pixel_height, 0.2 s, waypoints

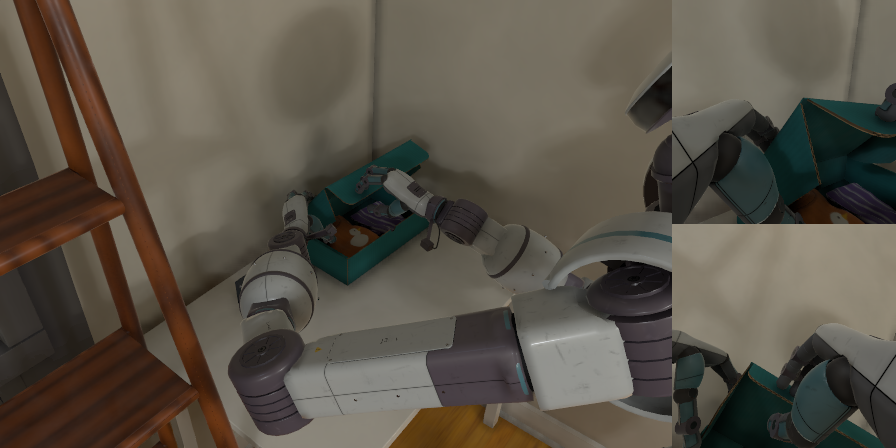R 69 760 1165, -64 55 54, -42 -84 35, 34, tips 22 31 153, 30 85 154, 6 85 155. L -56 840 1193, 43 62 66, 47 47 -75, 107, tips 21 4 153, 30 -123 155, 6 -123 155. Base. Camera 999, -1 58 81, 100 1 0

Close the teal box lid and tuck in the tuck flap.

R367195242500500500499t500499500i500500501m499499500 L316218158499512500503t500502500i500500500m500499500
